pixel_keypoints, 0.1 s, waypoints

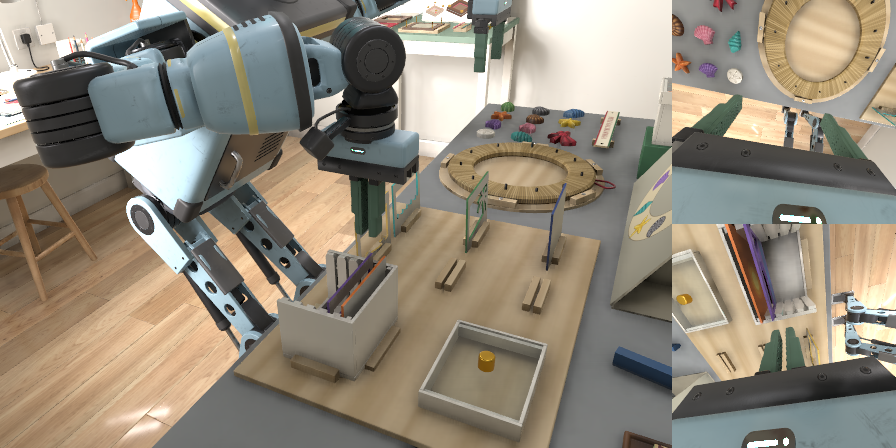R 41 0 701, 4 88 48, -88 -20 44, 7. L 306 -331 1126, 5 88 48, -48 44 -76, 110. Base. Camera 474, -5 -88 -48

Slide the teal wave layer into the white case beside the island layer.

R542339569553473563532467565 L655158500
